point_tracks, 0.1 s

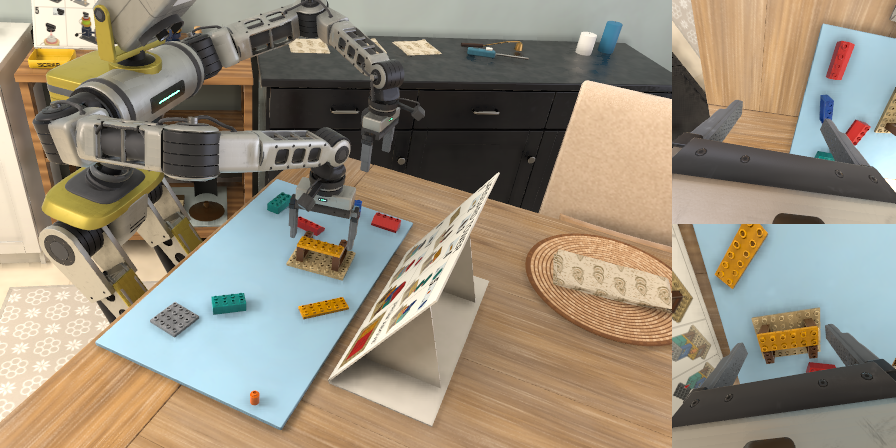R -29 26 1239, -9 81 58, -97 -20 14, 110. L 98 -165 1465, -8 81 58, -48 48 -74, 110. Base. Camera 835, 8 -81 -58
0: (325.4, 186.7, 1.169)
1: (351.6, 242.3, 1.230)
2: (290.7, 229.4, 1.248)
10: (381.3, 110.1, 1.396)
11: (363.3, 166.2, 1.417)
12: (386.3, 145.1, 1.513)
base: (0.000, 0.000, 0.000)

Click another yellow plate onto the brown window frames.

0: (326.4, 195.5, 1.149)
1: (353.5, 249.1, 1.217)
2: (290.2, 240.8, 1.221)
10: (381.3, 110.2, 1.396)
11: (363.3, 166.3, 1.418)
12: (386.2, 145.2, 1.513)
